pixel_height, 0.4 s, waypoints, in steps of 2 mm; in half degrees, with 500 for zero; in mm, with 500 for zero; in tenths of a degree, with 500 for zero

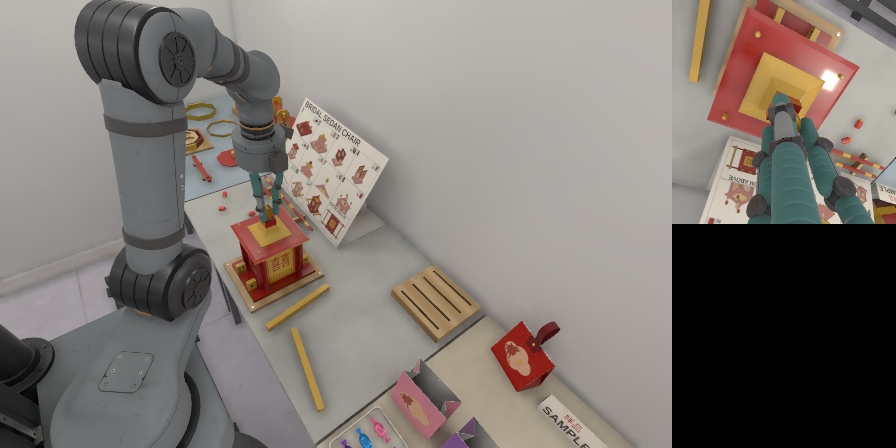R -131 529 582, -1 100 0, -97 -1 -23, 26. Base. Camera 1505, 4 70 72, 100 -5 0

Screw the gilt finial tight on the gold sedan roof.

R266209488499564500496 B500500500
